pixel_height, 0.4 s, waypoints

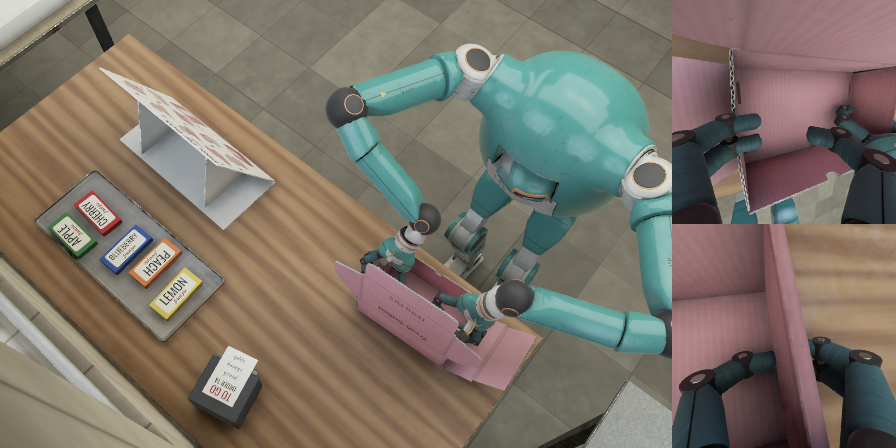R 82 1469 579, -45 83 -33, -72 -13 68, 12, tips 0 -16 126, 12 12 131, -12 13 128. L 241 1398 459, -42 90 10, -70 -39 60, 44, tips 0 31 129, 12 -30 131, -12 -30 130. Base. Camera 1479, -1 89 45, 100 1 0

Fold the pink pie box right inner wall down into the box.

R374282019491493496491t500500500i500500500m500500499 L446321076501500500503t500500501i500495502m500500501 B500500500
